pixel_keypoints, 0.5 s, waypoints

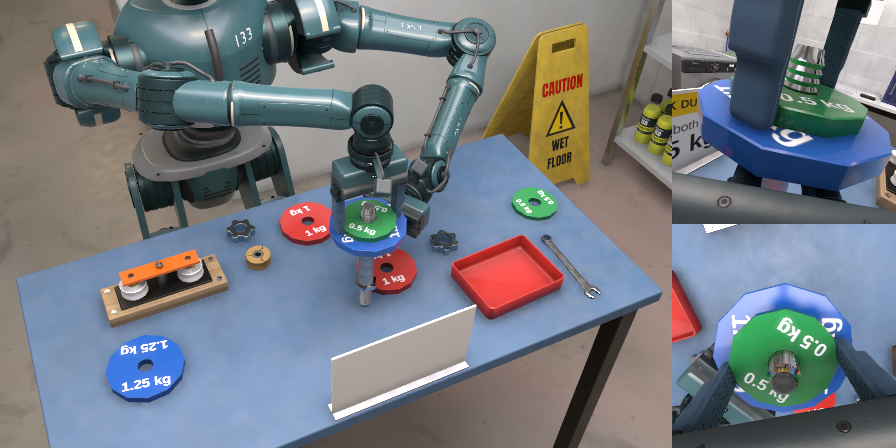R 53 -11 1225, 0 73 68, -92 27 -29, 92. L 50 29 1256, -58 57 -58, -82 -40 41, 27. Base. Camera 1056, 0 -72 -69

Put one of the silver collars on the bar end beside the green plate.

R533402500564474502497504499 L566466499521520496535530503
